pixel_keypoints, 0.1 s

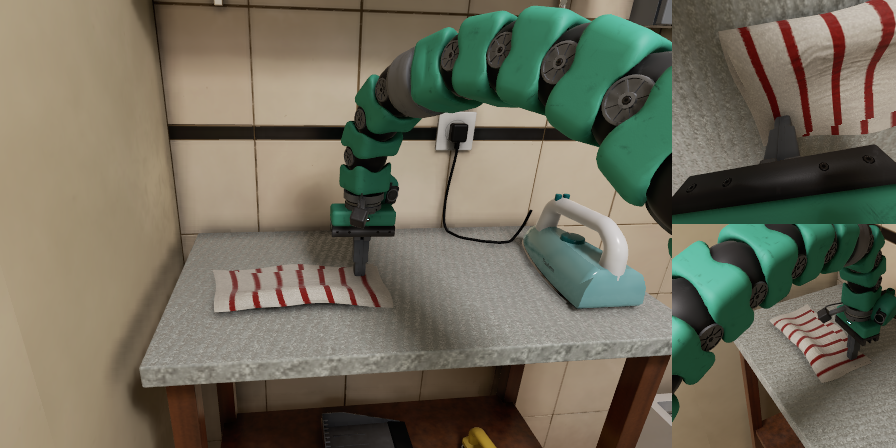R 44 82 808, -3 93 37, -100 0 -9, 0. Camera 393, 3 -93 -38

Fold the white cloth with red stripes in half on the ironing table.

R527467496529558496516558496
